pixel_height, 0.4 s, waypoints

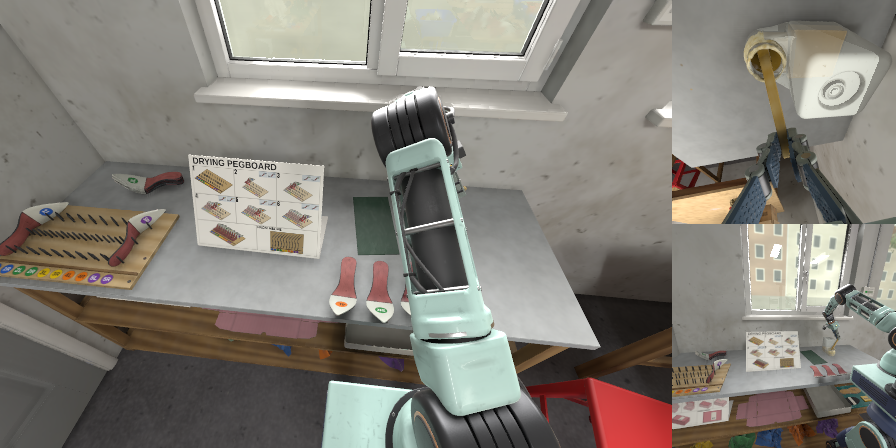R 382 571 643, 56 83 1, -3 0 100, 13. Base. Head 6 49. Camera 757, 0 75 66, 100 0 0

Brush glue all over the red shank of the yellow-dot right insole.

R462192172500500513496 B500500500 E499500
